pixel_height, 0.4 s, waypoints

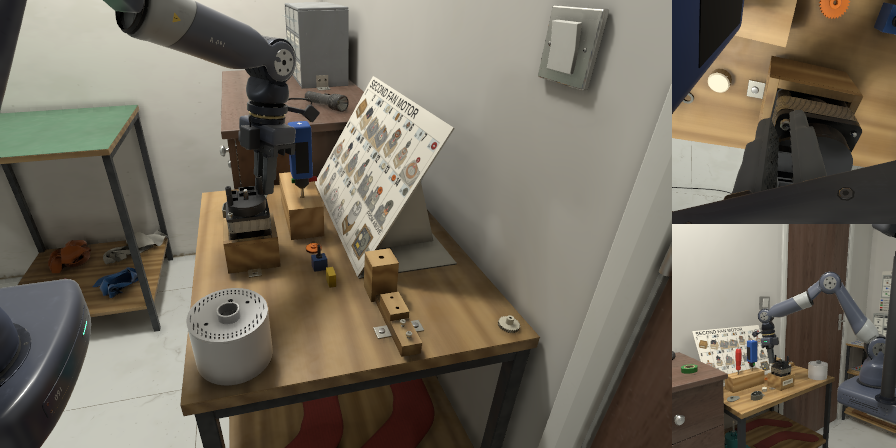R -138 337 734, -12 99 -9, 68 2 -73, 13. Base. Camera 468, -1 50 87, 100 1 0

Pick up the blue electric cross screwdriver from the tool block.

R263183135500500500510 B500500500
